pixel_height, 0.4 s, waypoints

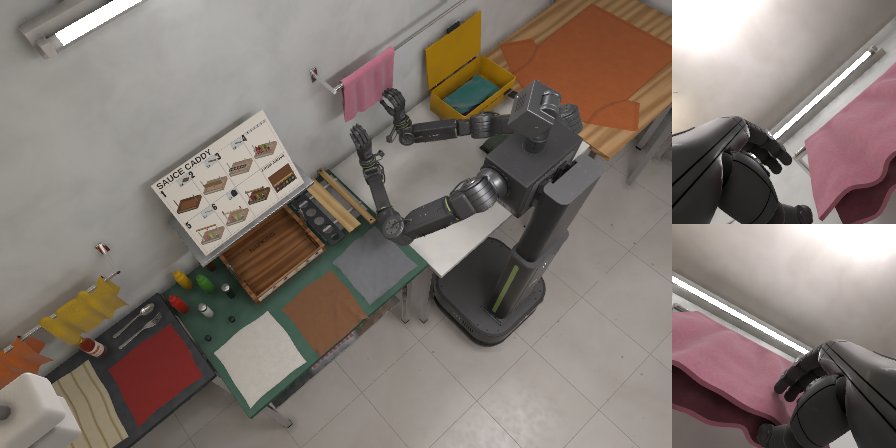R 30 1432 1322, -70 -50 51, 41 -87 -29, 30, tips 13 18 104, 18 60 105, 4 61 105, -10 62 102, -23 62 92. L -79 1439 1181, -55 -50 67, -32 87 38, 40, tips 13 -13 104, 18 -66 106, 3 -66 106, -10 -66 102, -23 -67 91. Base. Camera 1821, -9 87 48, 99 10 0

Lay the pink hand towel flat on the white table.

R382093401500500500492t500506500i500494500m500496500r500492500l500493500 L354128382500500500499t500500500r500500500l500500500 B500500500
